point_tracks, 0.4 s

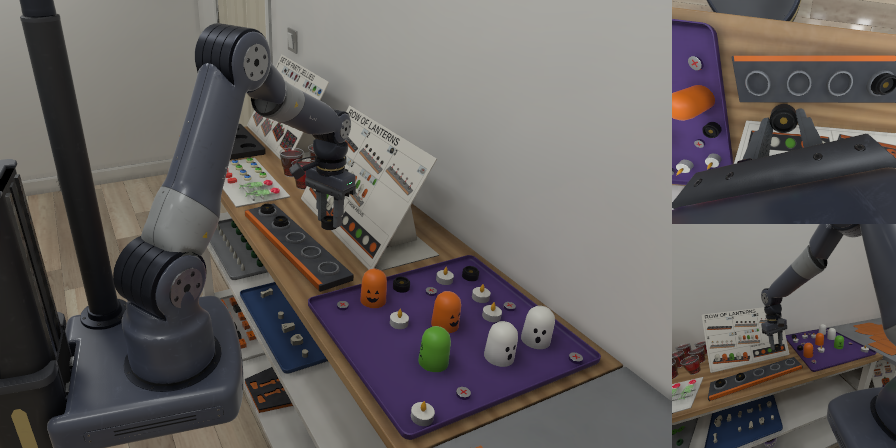R -14 -13 1299, -2 88 48, -75 -33 57, 37. Base. Camera 738, 2 -87 -48
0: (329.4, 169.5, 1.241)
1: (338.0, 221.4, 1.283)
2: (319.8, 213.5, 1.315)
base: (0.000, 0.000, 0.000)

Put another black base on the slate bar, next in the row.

0: (300.7, 167.5, 1.303)
1: (307.5, 217.0, 1.346)
2: (294.8, 210.0, 1.376)
